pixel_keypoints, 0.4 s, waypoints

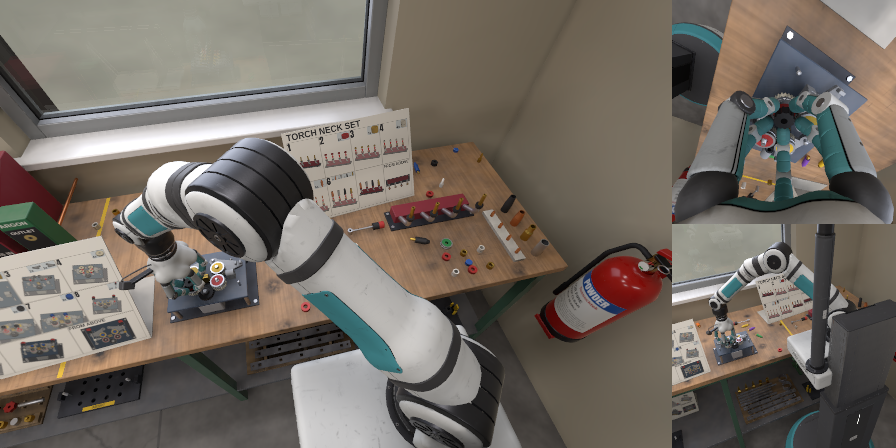R -374 148 807, 0 60 80, 18 -78 59, 29, tips 0 -22 147, 22 -7 147, 13 19 146, -14 18 147, -21 -7 146. Base. Camera 1701, 0 -61 -80

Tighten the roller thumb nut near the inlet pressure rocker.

R334548498354599496352571500t500499500i501499500m500500500r501501499l500500500 B500500500
